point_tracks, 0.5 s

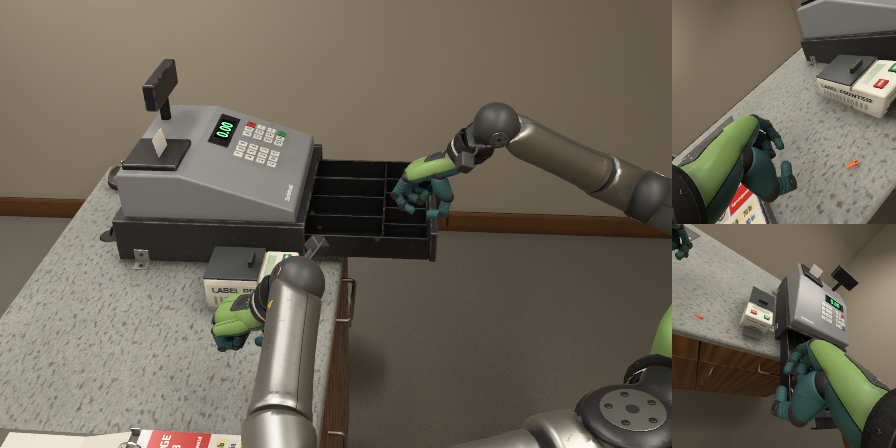R 149 -13 1278, -3 84 53, -90 -25 34, 10, tips 17 28 107, 18 63 108, 6 43 75, -10 41 66, -22 39 59. L -134 187 1117, 3 74 67, 92 25 -32, 9, tips 17 -30 106, 18 -64 107, 6 -43 74, -10 -40 66, -22 -39 59. Camera 874, -2 -84 -55
0: (425.6, 155.4, 1.213)
1: (426.9, 217.7, 1.272)
2: (410.8, 213.5, 1.283)
3: (0.017, 0.028, 0.107)
4: (0.018, 0.063, 0.108)
5: (0.006, 0.043, 0.075)
6: (-0.010, 0.041, 0.066)
7: (-0.022, 0.039, 0.059)
10: (239.3, 291.2, 1.037)
11: (257.0, 345.9, 1.113)
12: (240.6, 340.3, 1.122)
13: (0.017, -0.030, 0.106)
14: (0.018, -0.064, 0.107)
15: (0.006, -0.043, 0.074)
16: (-0.010, -0.040, 0.066)
17: (-0.022, -0.039, 0.059)

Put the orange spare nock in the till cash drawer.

0: (373.0, 201.1, 1.192)
1: (375.4, 262.3, 1.252)
2: (359.5, 258.7, 1.258)
3: (0.017, 0.030, 0.107)
4: (0.017, 0.064, 0.108)
6: (-0.010, 0.040, 0.066)
10: (183.2, 298.4, 0.953)
11: (202.9, 366.1, 1.015)
12: (187.3, 358.6, 1.028)
13: (0.017, -0.029, 0.107)
15: (0.006, -0.044, 0.073)
17: (-0.021, -0.039, 0.058)
